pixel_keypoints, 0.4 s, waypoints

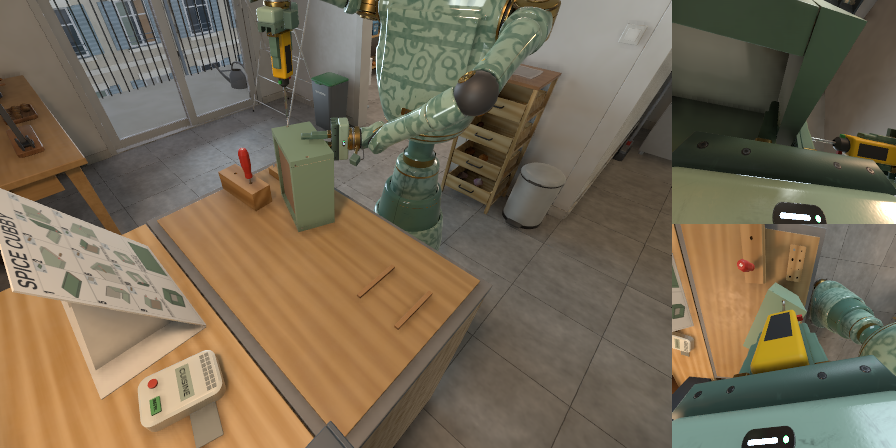R -139 -424 837, -1 73 69, 43 -61 66, 42. L -86 -236 917, -100 5 -5, 0 -73 -68, 16. Base. Camera 704, -1 -73 -68

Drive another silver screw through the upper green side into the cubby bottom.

R442185514441269517452260509 L511372501469370507469380495 B500500500
